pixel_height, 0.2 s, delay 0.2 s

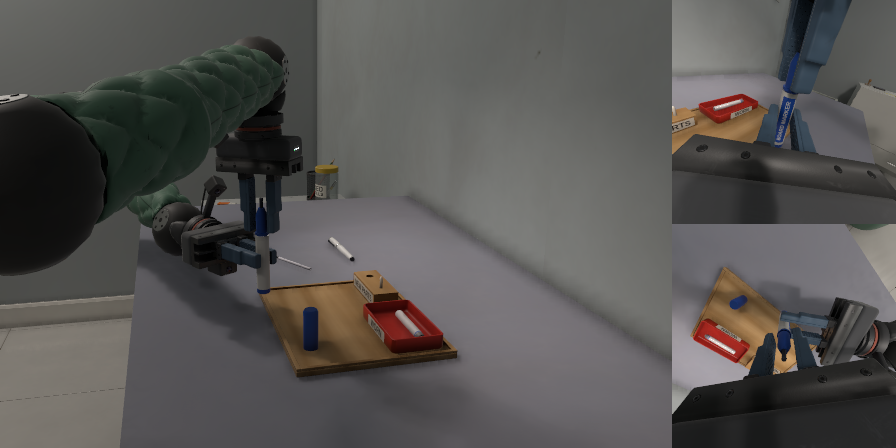R -102 247 923, 2 100 0, -93 2 37, 25. L -104 300 926, 71 0 -71, -71 0 -71, 18. Camera 411, 0 26 97, 100 -1 0

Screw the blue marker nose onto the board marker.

R261222163500499500475 L260257111500500500482
